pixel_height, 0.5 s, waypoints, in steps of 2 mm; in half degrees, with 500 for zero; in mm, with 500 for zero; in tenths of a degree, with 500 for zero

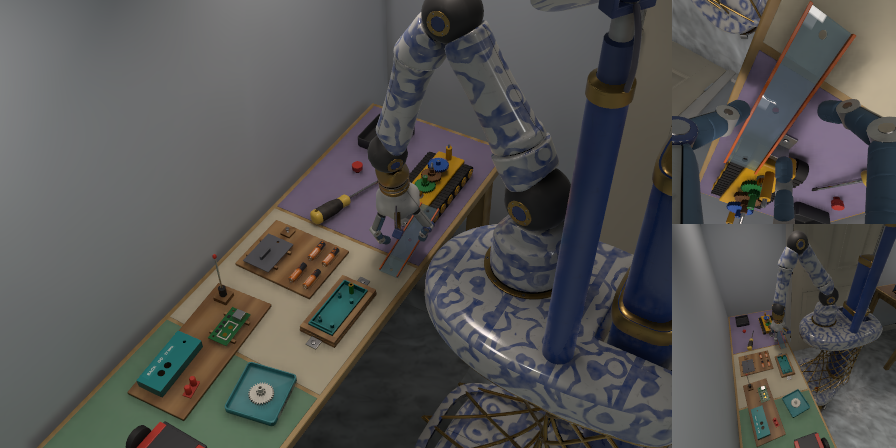R 66 1287 1274, 13 98 18, -84 1 54, 68, tips 0 -42 147, 36 21 146, -36 21 146. Base. Camera 2102, -4 70 71, 100 6 0

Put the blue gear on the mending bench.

R406201436500500500461t500523500i483490500m517490500 B500499500
